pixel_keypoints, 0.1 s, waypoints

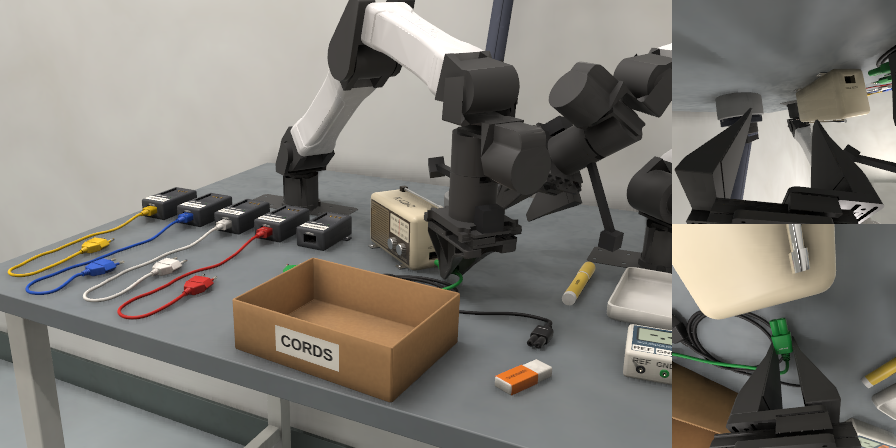R 151 59 961, 1 94 35, 94 -13 32, 19. L 256 -18 1039, -61 37 69, -77 -12 -62, 75. Camera 1169, -1 -95 -32

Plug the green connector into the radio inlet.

R617441511601570517620564514 L750427500657473499698485500
